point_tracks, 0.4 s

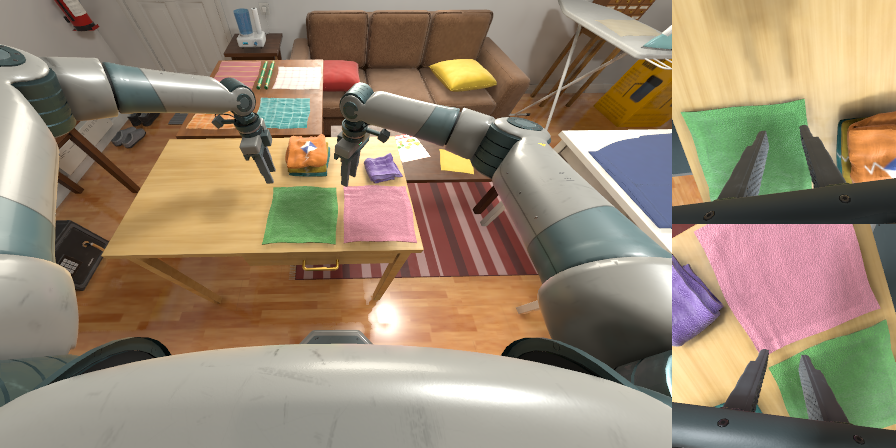R 44 -159 767, -3 53 85, -54 70 -46, 42. L -224 -170 763, 7 54 84, -3 -84 54, 44. Base. Head 0 57. Camera 1439, 0 -54 -84
0: (351.1, 148.2, 0.666)
1: (352.4, 171.3, 0.782)
2: (343.1, 182.4, 0.753)
10: (256.4, 143.8, 0.662)
11: (270.5, 166.6, 0.780)
12: (268.1, 180.1, 0.746)
base: (0.000, 0.000, 0.000)
head: (0.001, 1.001)

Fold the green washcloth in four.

0: (333.8, 154.5, 0.704)
1: (335.0, 174.9, 0.822)
2: (329.6, 187.0, 0.790)
10: (264.2, 154.3, 0.707)
11: (276.5, 174.1, 0.825)
12: (274.3, 187.2, 0.791)
head: (0.001, 0.998)
